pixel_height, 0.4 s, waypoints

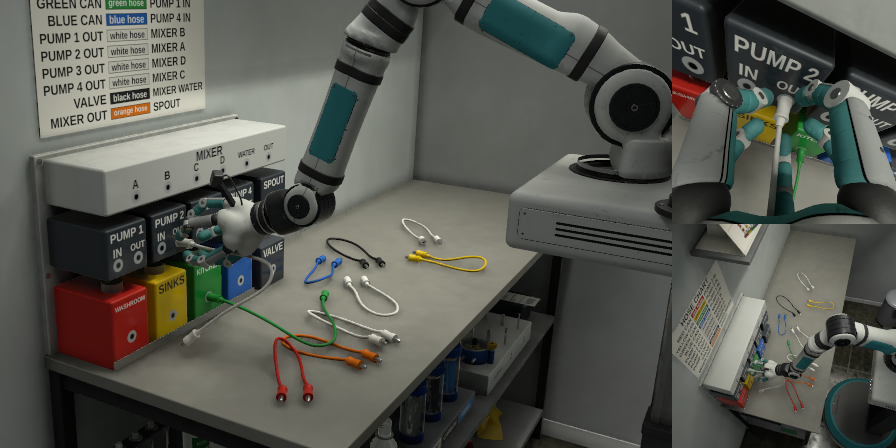R -241 447 1345, -83 41 38, 55 52 65, 46, tips 0 -31 147, 30 -10 146, 18 25 146, -18 25 146, -29 -10 146. Base. Camera 641, 1 29 96, 100 -3 0

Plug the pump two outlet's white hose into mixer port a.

R209223229509504493510t500495500i505499500m503504500r497504500l495499500 B500500500
